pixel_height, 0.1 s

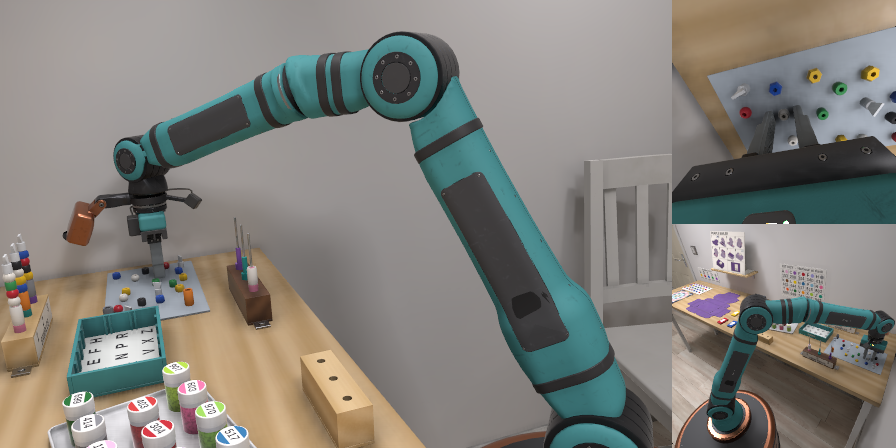R -374 359 1096, 0 100 0, 34 0 -94, 27. Base. Camera 379, -1 25 97, 100 6 0

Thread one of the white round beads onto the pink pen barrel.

R158268020501501500473 B500500500
